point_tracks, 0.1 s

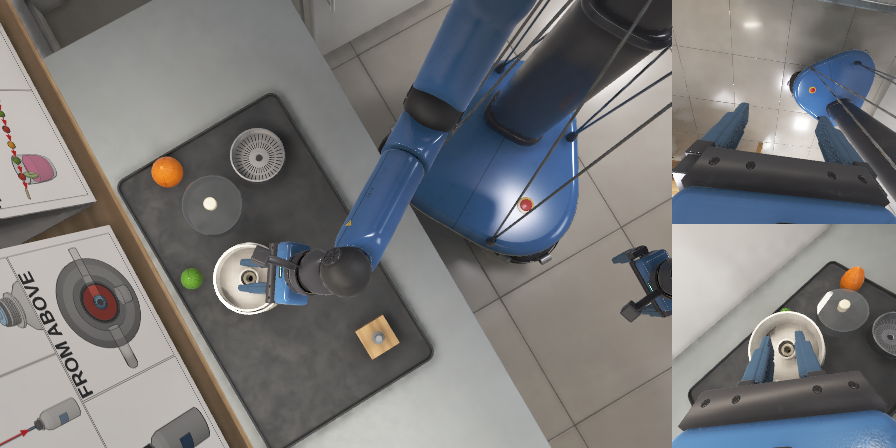R -144 86 1179, -71 8 70, 5 -98 17, 31. L 552 109 1297, -2 13 99, -46 -88 11, 94. Base. Camera 1354, 1 -10 -99
0: (297.2, 272.5, 1.096)
1: (247.8, 290.0, 1.175)
2: (250.1, 259.4, 1.184)
10: (666.1, 278.7, 1.178)
11: (619.2, 254.6, 1.303)
12: (650.3, 309.8, 1.291)
base: (0.000, 0.000, 0.000)

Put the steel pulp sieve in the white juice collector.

0: (297.4, 262.9, 1.076)
1: (245.3, 279.1, 1.152)
2: (252.1, 255.4, 1.167)
10: (666.1, 278.6, 1.178)
11: (619.3, 254.5, 1.303)
12: (650.3, 309.7, 1.291)
